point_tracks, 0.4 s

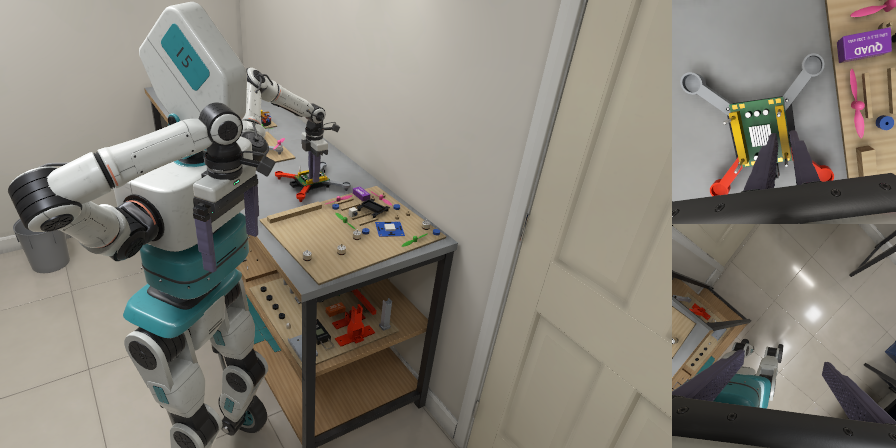R -207 45 1057, -3 84 54, -46 47 -75, 128. L -84 -181 2061, -3 84 54, 49 48 -73, 21. Base. Camera 1020, 3 -84 -54
0: (226.2, 192.9, 0.992)
1: (252.5, 227.7, 1.113)
2: (207.1, 265.2, 1.001)
10: (313.5, 147.8, 1.996)
11: (315.7, 178.4, 2.046)
12: (310.8, 174.1, 2.076)
base: (0.000, 0.000, 0.000)

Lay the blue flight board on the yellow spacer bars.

10: (315.1, 145.4, 1.984)
11: (317.1, 176.3, 2.034)
12: (312.3, 171.9, 2.063)
